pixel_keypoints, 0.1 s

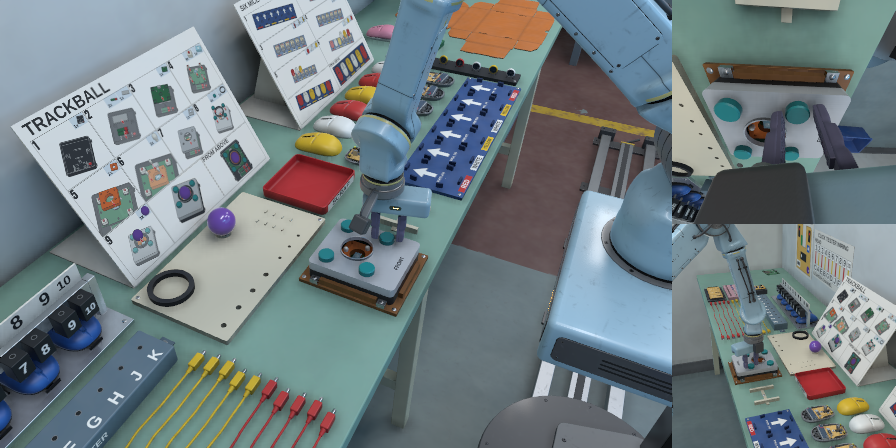R 72 11 944, 0 76 65, 98 13 -15, 30. Camera 680, 0 -76 -65

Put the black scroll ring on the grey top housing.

R545407486
